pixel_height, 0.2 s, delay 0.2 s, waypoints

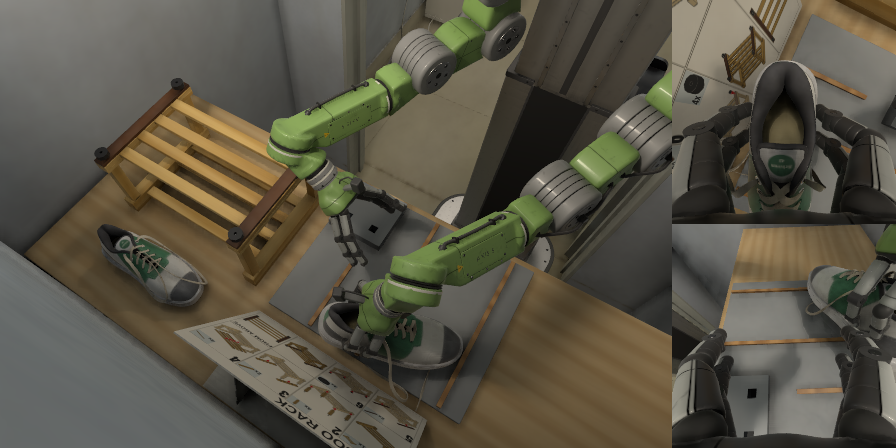R 44 859 462, 63 64 -43, -56 0 -83, 126, tips 18 -73 147, 18 72 147, -18 72 147, -18 -72 147. L 4 894 286, -34 94 5, 17 1 98, 63, tips 18 39 146, 18 -40 146, -18 -47 147, -18 41 147. Base. Camera 1024, -4 87 49, 100 4 0

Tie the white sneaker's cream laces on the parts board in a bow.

R376232165500500500499t500498499i500502499m500502499r500498499 L358322132500500499485t500473493i500545485m500542491r500458487 B500500500
